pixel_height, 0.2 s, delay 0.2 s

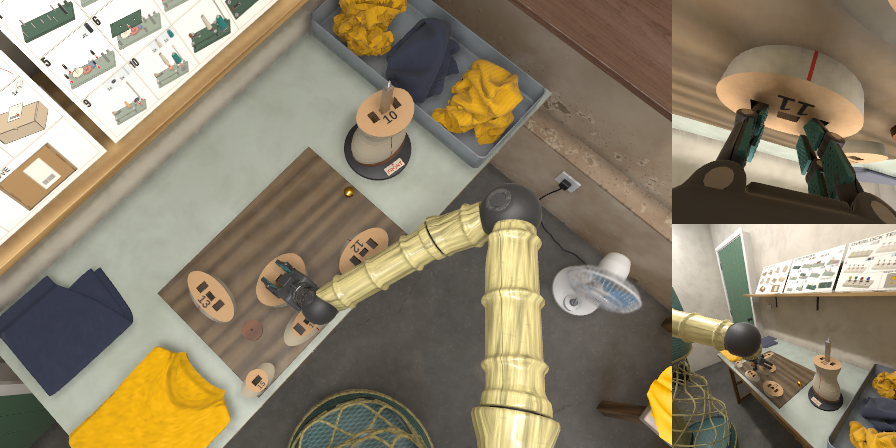R -165 1407 230, -52 74 42, -62 1 -78, 47. Base. Camera 1452, -1 97 26, 100 1 0

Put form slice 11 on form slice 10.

R276274067500500500490 B500500500
